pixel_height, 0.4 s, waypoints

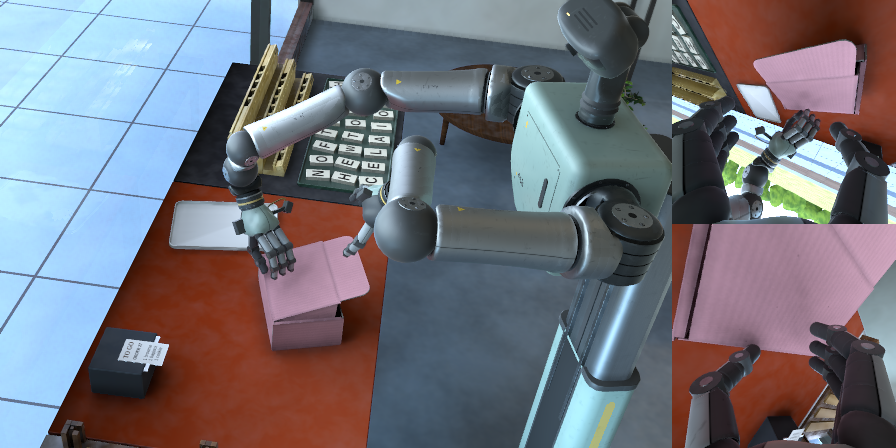R -49 1225 1435, 35 85 -40, 55 -53 -64, 57, tips 0 -37 145, 23 38 147, 0 38 147, -23 38 147. L 127 1069 1405, -37 82 43, -23 37 -90, 110, tips 0 64 145, 23 -63 147, 0 -63 147, -23 -63 146. Base. Camera 1344, 5 60 80, 100 -8 0

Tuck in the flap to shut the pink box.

R272270109498500499519t500480500i500501500m500501500r500501500 L338209260502491498501t500499501i500500500m500501500r500500500 B500500500
